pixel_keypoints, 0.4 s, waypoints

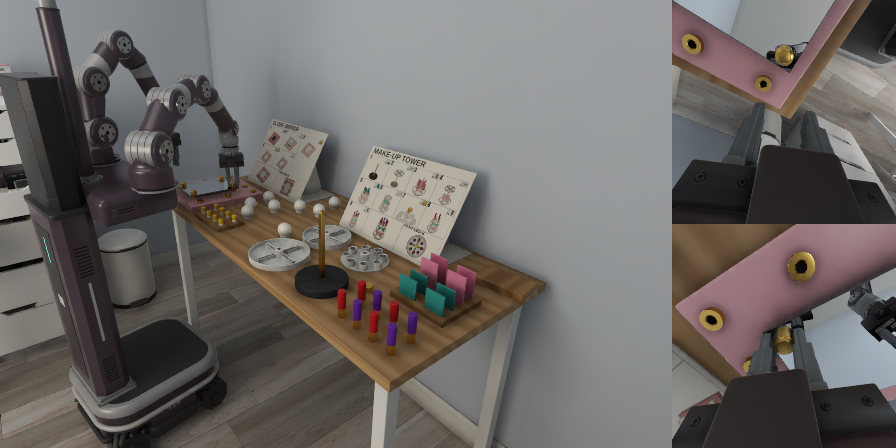R -421 -167 1737, -2 92 39, -95 11 -29, 22. L -674 -244 1731, -1 92 39, -55 32 -77, 42. Base. Camera 600, 1 -92 -40

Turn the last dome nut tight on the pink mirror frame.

R395395500405437502390438499 L331365500 B500500500
